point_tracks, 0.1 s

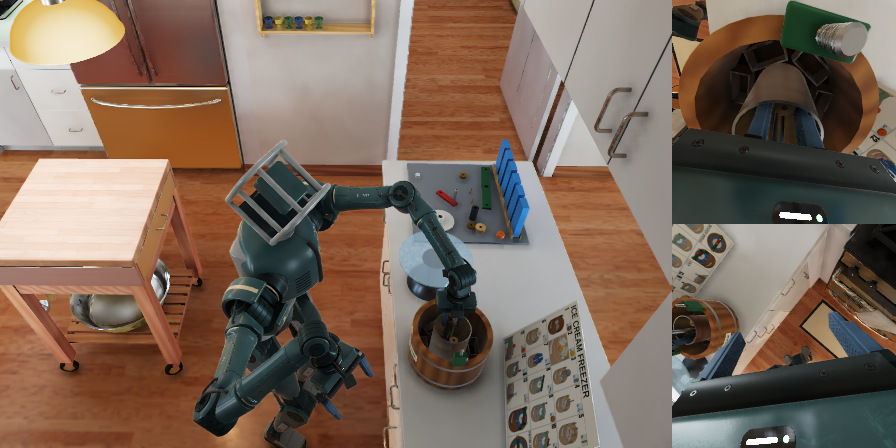R 38 389 1190, 40 72 56, -62 66 -42, 110. L 351 298 1581, 0 72 69, 100 2 -2, 29. Base. Camera 1507, 0 -68 -73
0: (330.4, 362.0, 1.123)
1: (368.2, 369.8, 1.217)
2: (333.9, 415.0, 1.163)
10: (456.2, 295.9, 1.498)
11: (457.9, 320.6, 1.581)
12: (441.9, 320.2, 1.582)
base: (0.000, 0.000, 0.000)

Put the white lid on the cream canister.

0: (330.4, 361.9, 1.123)
1: (368.2, 369.7, 1.217)
2: (333.9, 415.0, 1.163)
10: (456.3, 295.9, 1.498)
11: (458.0, 320.6, 1.581)
12: (442.0, 320.2, 1.582)
